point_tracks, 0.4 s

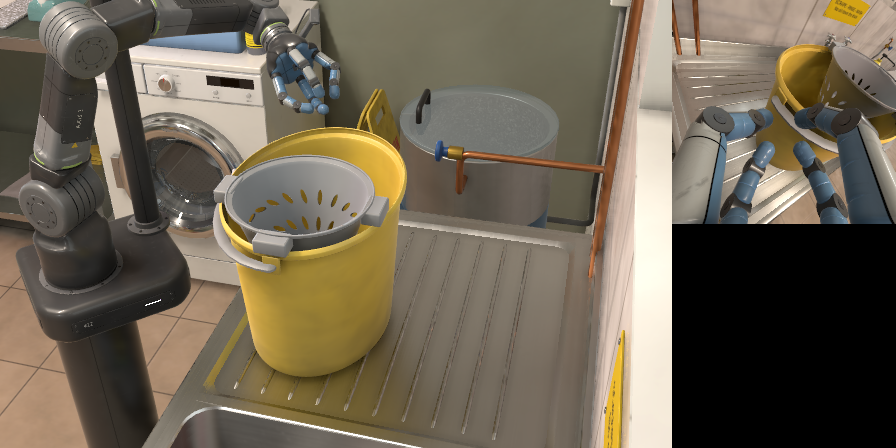R -28 -222 1515, 50 75 -44, -86 50 -12, 34, tips 0 -25 147, 25 0 146, 0 25 146, -25 0 146. Camera 1860, -4 -82 -57
0: (287.5, 53.9, 1.568)
1: (332.3, 91.0, 1.518)
2: (306.3, 105.7, 1.512)
3: (0.000, -0.025, 0.147)
4: (0.025, 0.000, 0.146)
5: (0.000, 0.025, 0.146)
6: (-0.025, 0.000, 0.146)

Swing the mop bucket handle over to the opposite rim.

0: (296.9, 84.9, 1.600)
1: (353.1, 104.9, 1.553)
2: (333.4, 125.1, 1.540)
3: (0.000, -0.025, 0.146)
4: (0.025, 0.000, 0.147)
5: (0.000, 0.025, 0.147)
6: (-0.025, 0.000, 0.147)
